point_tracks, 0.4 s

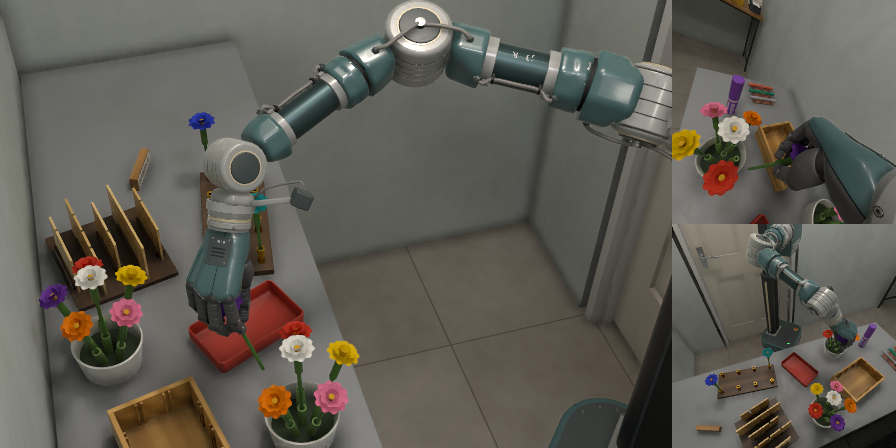R -135 136 1426, 10 74 66, -32 66 -68, 6, tips 15 35 125, 21 56 125, 3 57 125, -13 51 121, -28 53 109. Base. Camera 1318, 0 -71 -71
0: (222.9, 258.5, 1.346)
1: (241.8, 313.3, 1.435)
2: (234.5, 326.9, 1.417)
3: (0.015, 0.035, 0.125)
4: (0.021, 0.056, 0.125)
5: (0.003, 0.057, 0.125)
6: (-0.013, 0.051, 0.121)
7: (-0.028, 0.053, 0.109)
base: (0.000, 0.000, 0.000)

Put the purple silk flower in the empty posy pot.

0: (229.8, 265.2, 1.345)
1: (247.4, 320.3, 1.433)
2: (240.7, 332.7, 1.416)
3: (0.015, 0.037, 0.124)
5: (0.004, 0.055, 0.124)
